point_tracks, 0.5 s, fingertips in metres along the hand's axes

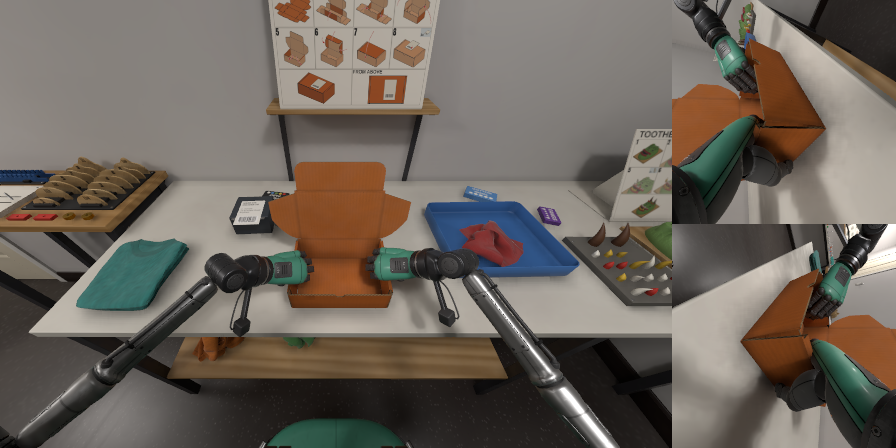R 126 130 609, 0 22 98, -100 -1 0, 5, tips 14 39 123, 21 59 124, 5 59 125, -13 60 121, -28 59 110. L -107 138 604, -6 22 97, -99 7 -8, 6, tips 14 -38 123, 21 -59 125, 4 -60 125, -13 -61 122, -28 -61 110. Base. Head 0 38. Camera 535, 0 -73 -69
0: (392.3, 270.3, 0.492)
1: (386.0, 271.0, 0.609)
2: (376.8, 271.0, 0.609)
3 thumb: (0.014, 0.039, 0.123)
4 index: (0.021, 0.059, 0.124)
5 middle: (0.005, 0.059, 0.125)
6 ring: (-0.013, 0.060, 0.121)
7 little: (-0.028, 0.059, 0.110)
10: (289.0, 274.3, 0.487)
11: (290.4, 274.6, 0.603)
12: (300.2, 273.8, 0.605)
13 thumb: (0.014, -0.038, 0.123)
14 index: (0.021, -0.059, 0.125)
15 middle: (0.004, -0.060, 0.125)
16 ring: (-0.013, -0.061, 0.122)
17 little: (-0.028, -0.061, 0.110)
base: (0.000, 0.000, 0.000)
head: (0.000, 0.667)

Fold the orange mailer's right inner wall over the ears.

0: (391.2, 268.2, 0.493)
1: (384.7, 270.2, 0.610)
2: (375.5, 270.2, 0.610)
3 thumb: (0.014, 0.038, 0.123)
4 index: (0.022, 0.059, 0.124)
5 middle: (0.005, 0.060, 0.125)
6 ring: (-0.013, 0.061, 0.122)
7 little: (-0.027, 0.059, 0.109)
10: (286.1, 272.3, 0.485)
11: (290.7, 273.3, 0.602)
12: (300.7, 273.2, 0.602)
13 thumb: (0.014, -0.038, 0.124)
14 index: (0.021, -0.060, 0.125)
15 middle: (0.004, -0.061, 0.125)
16 ring: (-0.013, -0.062, 0.122)
17 little: (-0.028, -0.062, 0.110)
head: (0.001, 0.665)
